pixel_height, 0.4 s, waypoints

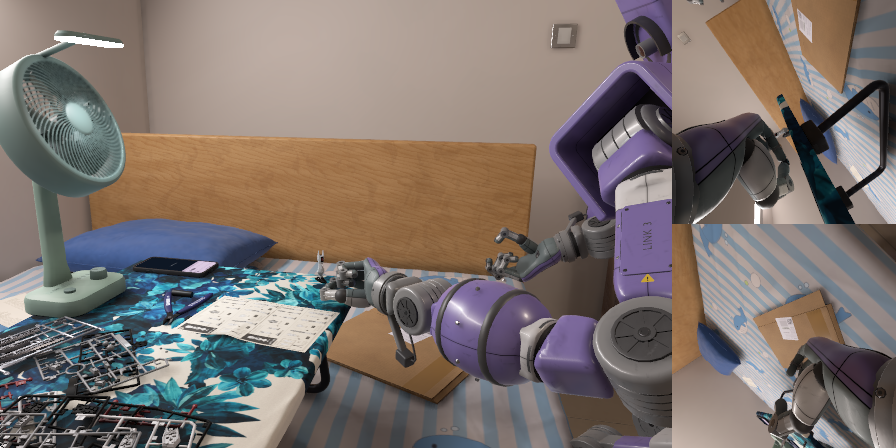R 327 317 1086, -96 -25 15, -22 95 21, 23, tips 17 21 107, 17 73 108, 6 43 74, -10 40 66. L -22 312 841, -94 11 32, -32 3 -95, 0, tips 18 -36 105, 19 -55 107, 6 -45 64, -10 -42 57. Camera 563, 0 24 97, 100 -1 0

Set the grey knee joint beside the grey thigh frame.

R488249246t500500500i500500500m500500500r500500500 L320293238500500500500t501498499i500503499m500500500r500500500
